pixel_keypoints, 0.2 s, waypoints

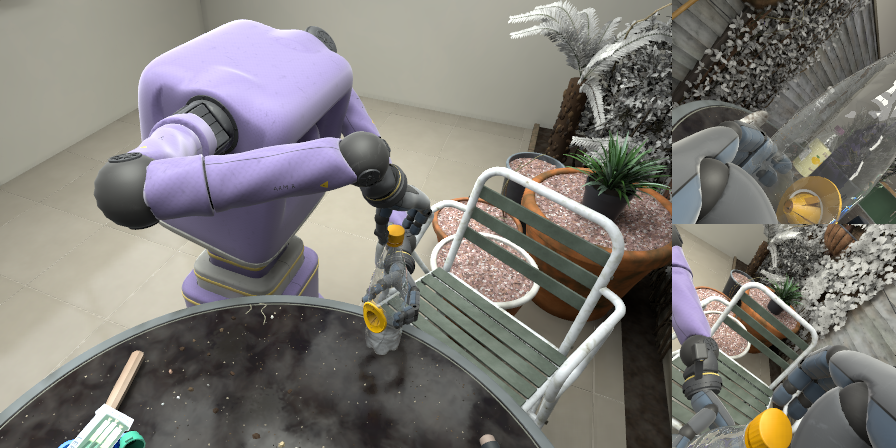R 102 11 779, -2 78 63, 83 -34 44, 42, tips 17 11 106, 26 69 107, 7 69 107. L 89 158 895, -70 50 -52, -72 -44 54, 58, tips 17 -5 106, 26 -79 107, 7 -79 107. Camera 1515, 2 -78 -63

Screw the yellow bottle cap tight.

R569416500550524490571494509t500500500i500501500m500500500 L584571500533610496559637505t501476498i500520498m500510500
